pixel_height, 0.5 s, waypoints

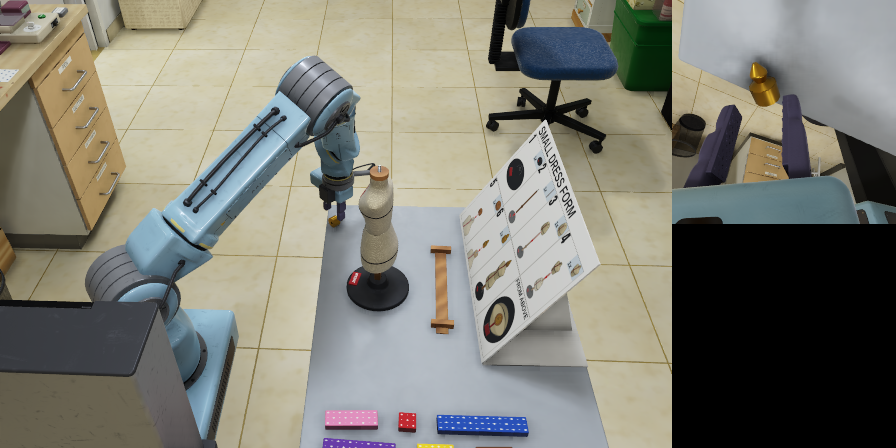R -22 924 1091, 0 100 0, 64 0 -77, 38. Base. Camera 971, -2 66 75, 100 3 0

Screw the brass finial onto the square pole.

R337221018500501499500
